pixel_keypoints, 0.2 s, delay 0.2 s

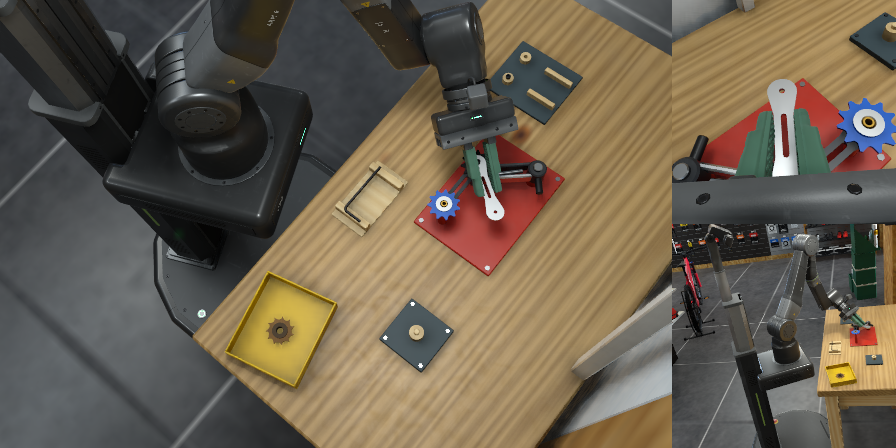R 222 -57 1089, 25 93 26, -96 26 -1, 15. Camera 1109, -9 -34 -94

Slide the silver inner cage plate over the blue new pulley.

R638320501654441498634444500
